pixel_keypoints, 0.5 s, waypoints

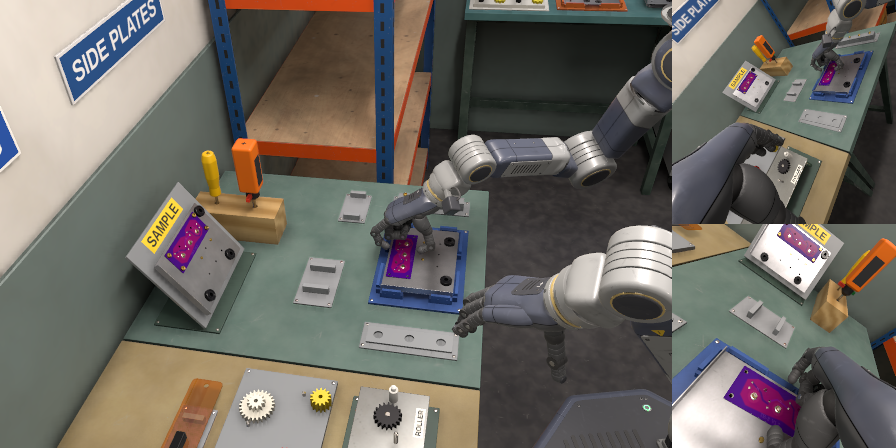R 131 54 1240, 1 83 56, -98 -10 18, 35, tips 16 12 110, 15 80 110, 6 44 70, -10 41 63, -21 39 57. L 221 148 768, 5 77 63, 67 44 -59, 96, tips 15 12 123, 21 -106 124, 4 -106 125, -13 -107 122, -28 -104 102. Base. Camera 864, -6 -77 -63

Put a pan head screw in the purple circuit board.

R568456494578535495552532494t500501500i500500500m500500504r500500502l500500502 L691574500 B500500500
